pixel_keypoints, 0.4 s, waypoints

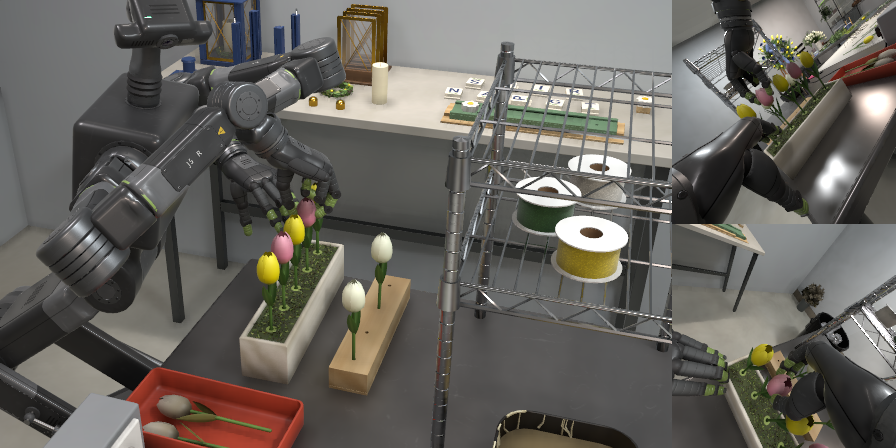R -48 -24 1378, -1 87 50, 97 -11 21, 25, tips 15 26 125, 23 66 126, 6 65 125, -10 43 56, -22 42 51. L -127 7 1515, 30 94 14, -59 6 81, 96, tips 15 12 123, 21 -106 124, 4 -107 125, -13 -107 122, -28 -104 102. Camera 840, 0 -87 -49

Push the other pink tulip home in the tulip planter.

R469377501454481501484475501t500499500i500502500m500502500r500500500l501499500 L407409500t500500500i500499500m500500500
